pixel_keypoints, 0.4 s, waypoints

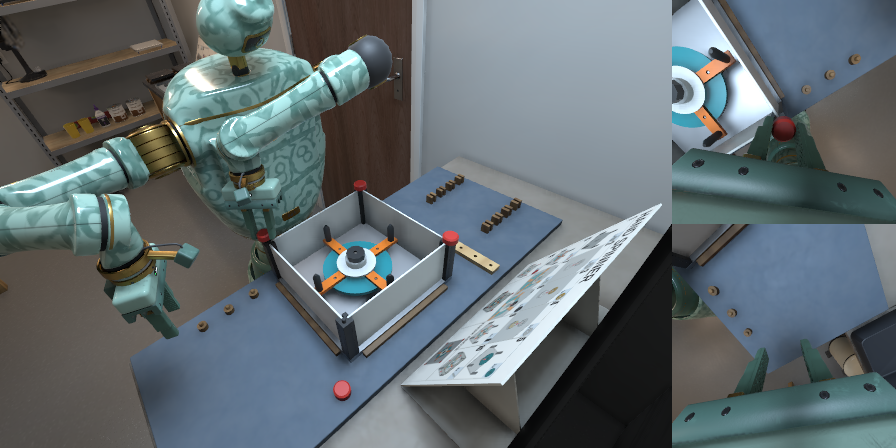R -277 157 574, 13 75 65, 31 59 -75, 46. L -161 19 756, 11 84 53, -98 2 18, 30. Base. Camera 1452, -13 -75 -65

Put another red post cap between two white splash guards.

R299567500 L415443507423516503432516510 B500500500
